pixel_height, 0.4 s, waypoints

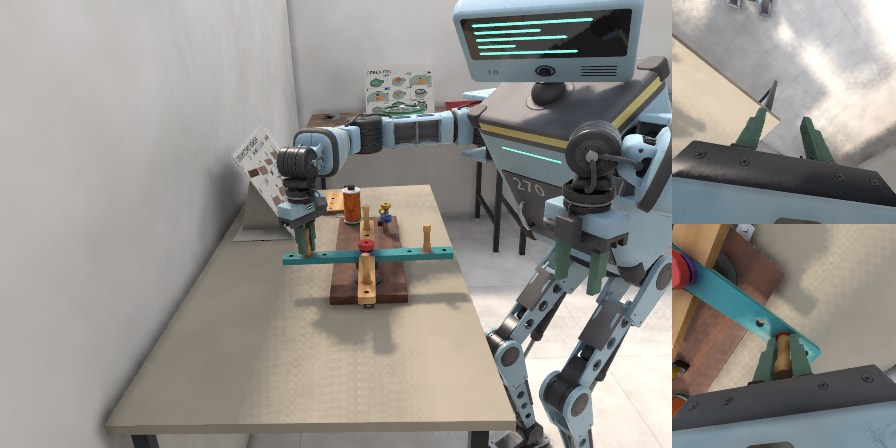R -105 500 1069, 1 100 0, -68 0 -73, 17. L 350 406 689, 0 100 -1, 45 -1 -89, 48. Base. Camera 617, -3 38 92, 100 7 0

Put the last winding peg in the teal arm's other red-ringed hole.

R306248114500500500484 L576278211501499501500 B500500500
